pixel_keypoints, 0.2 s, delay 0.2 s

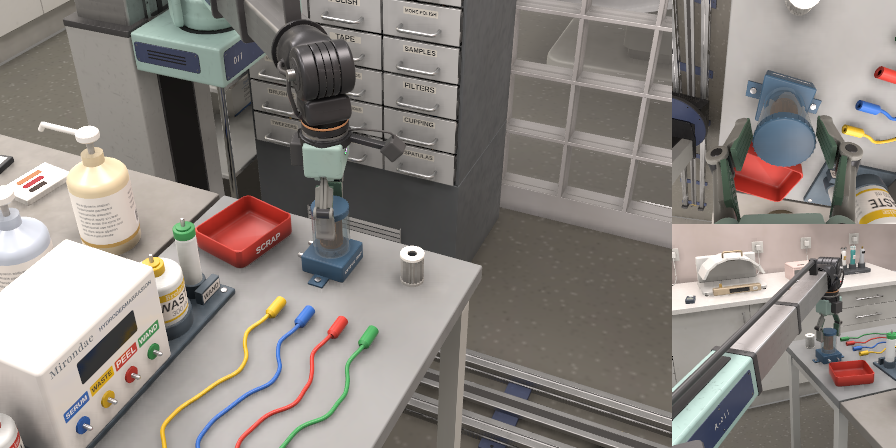R -8 -11 1252, 4 81 58, -16 58 -80, 66. Camera 812, -4 -81 -59

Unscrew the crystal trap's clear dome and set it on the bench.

R489378500513467493472508507
